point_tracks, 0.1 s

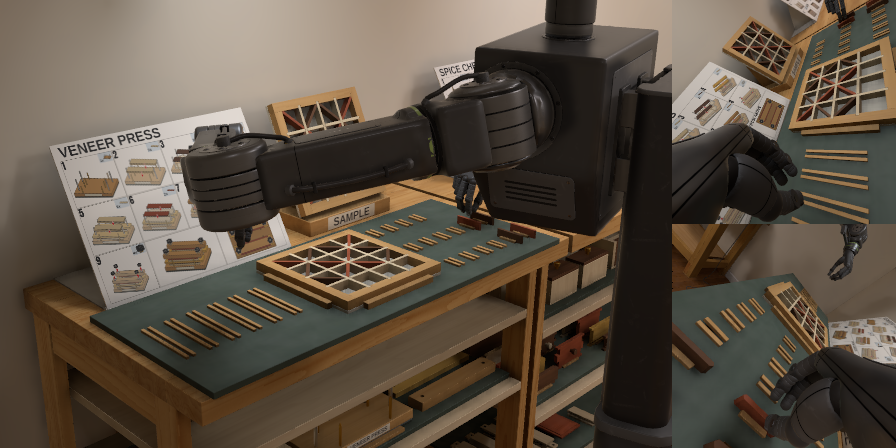R 281 -33 1948, -16 92 37, -72 14 -68, 12, tips 13 27 104, 20 52 105, 5 51 105, -8 33 56, -18 33 51. L -150 23 1484, 0 94 35, -2 35 -94, 13, tips 13 -27 105, 20 -52 106, 5 -52 105, -8 -34 56, -18 -33 50. Base. Camera 705, 0 -94 -35
0: (482.1, 152.8, 1.905)
1: (474.3, 206.1, 1.959)
2: (464.7, 208.1, 1.938)
3: (0.013, 0.027, 0.104)
4: (0.020, 0.052, 0.105)
5: (0.005, 0.051, 0.105)
6: (-0.008, 0.033, 0.056)
7: (-0.018, 0.033, 0.051)
10: (238.0, 164.8, 1.442)
11: (239.3, 241.0, 1.469)
12: (241.8, 233.5, 1.499)
13: (0.013, -0.027, 0.105)
14: (0.020, -0.052, 0.106)
15: (0.005, -0.052, 0.105)
16: (-0.008, -0.034, 0.056)
17: (-0.018, -0.033, 0.050)
base: (0.000, 0.000, 0.000)

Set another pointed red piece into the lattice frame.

0: (481.8, 156.8, 1.906)
1: (474.1, 210.0, 1.961)
2: (464.5, 212.0, 1.939)
3: (0.012, 0.027, 0.104)
6: (-0.009, 0.033, 0.056)
10: (238.0, 164.9, 1.442)
11: (239.3, 241.0, 1.469)
12: (241.7, 233.5, 1.499)
16: (-0.008, -0.034, 0.055)
